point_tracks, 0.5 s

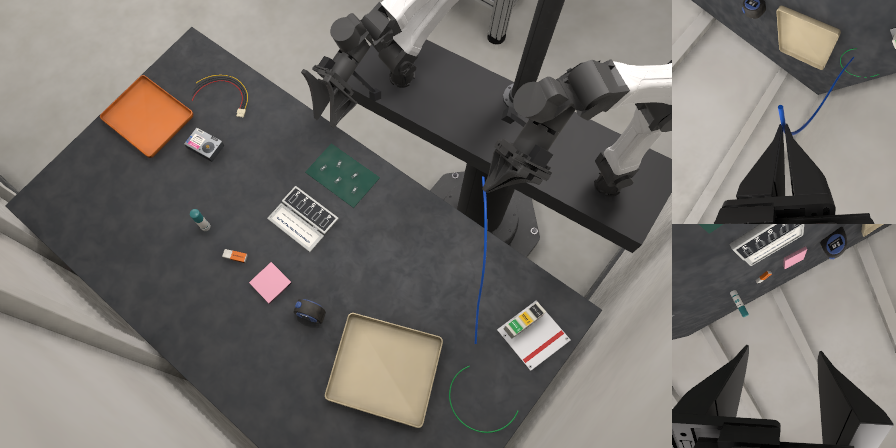R -24 -252 1453, -56 83 2, 52 37 -77, 75. L 285 -71 1132, -47 82 33, 87 35 36, 3. Camera 2269, -10 -36 -93
0: (353.3, 76.2, 1.451)
1: (315.4, 113.4, 1.490)
2: (335.4, 122.7, 1.416)
10: (524.1, 128.9, 1.092)
11: (492.3, 187.3, 1.136)
12: (482.8, 182.8, 1.128)

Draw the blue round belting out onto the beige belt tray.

0: (353.3, 76.2, 1.451)
1: (315.4, 113.4, 1.490)
2: (335.5, 122.7, 1.416)
10: (489.3, 168.0, 1.094)
11: (457.5, 225.8, 1.126)
12: (448.7, 221.0, 1.121)
